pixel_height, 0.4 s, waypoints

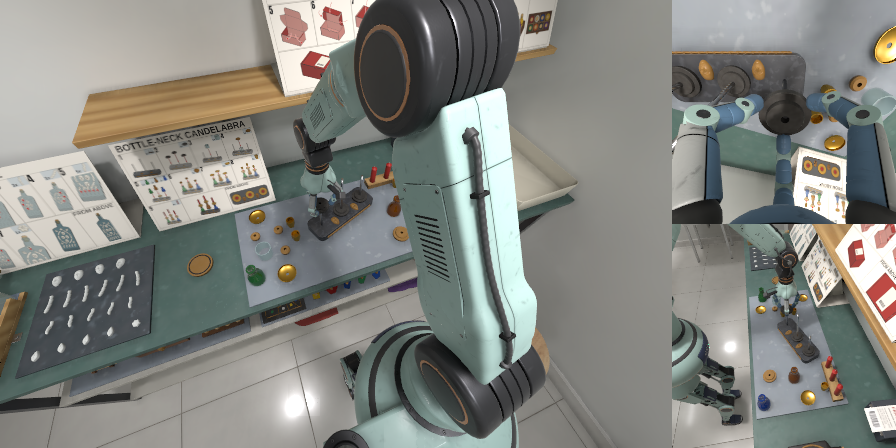R -48 587 455, -1 100 0, -98 -1 -20, 51, tips 0 -33 146, 30 17 146, -30 17 146. Base. Head -20 57. Camera 746, 0 84 54, 100 0 0

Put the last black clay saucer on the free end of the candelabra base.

R319204150500500500485t500513496i482490494m517490494
